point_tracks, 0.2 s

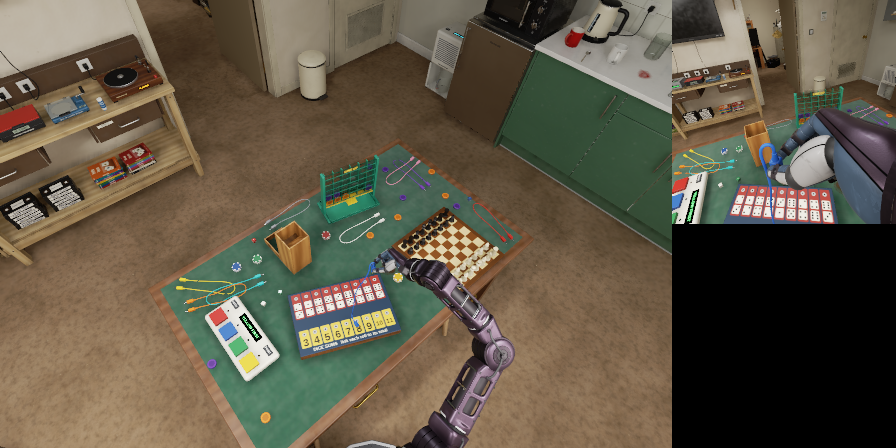R 118 128 1136, -73 42 53, -4 -81 59, 2, tips 13 29 105, 13 49 106, 6 37 55, -8 35 48, -18 35 44. Base. Camera 1472, 0 -59 -81
0: (407.9, 250.2, 1.072)
1: (374.8, 268.9, 1.130)
2: (374.0, 262.6, 1.143)
3: (0.013, 0.029, 0.105)
4: (0.013, 0.049, 0.106)
5: (0.006, 0.037, 0.055)
6: (-0.008, 0.035, 0.048)
7: (-0.018, 0.035, 0.044)
base: (0.000, 0.000, 0.000)

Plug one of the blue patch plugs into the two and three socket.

0: (408.1, 250.3, 1.072)
1: (374.8, 268.7, 1.130)
2: (374.1, 262.9, 1.142)
3: (0.014, 0.038, 0.102)
4: (0.014, 0.041, 0.103)
5: (0.006, 0.037, 0.054)
